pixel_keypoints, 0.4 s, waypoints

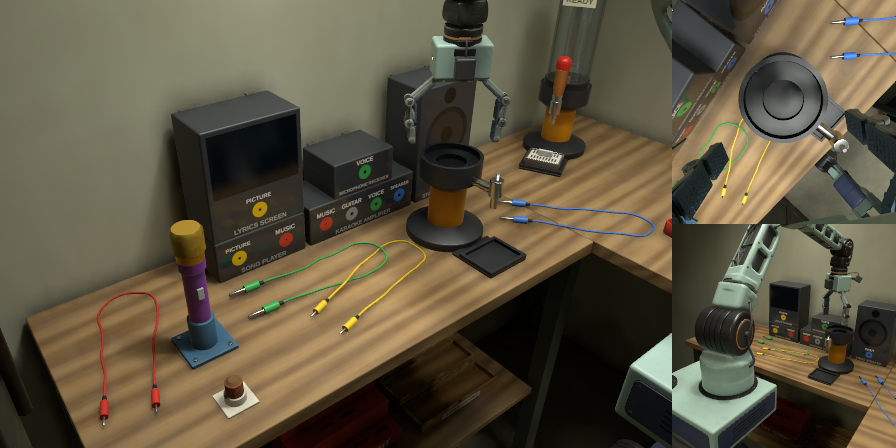R 214 -153 1093, 2 85 53, 100 -1 -1, 138. Base. Camera 671, -1 -85 -53

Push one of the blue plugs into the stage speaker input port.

R622278527574370529658372523
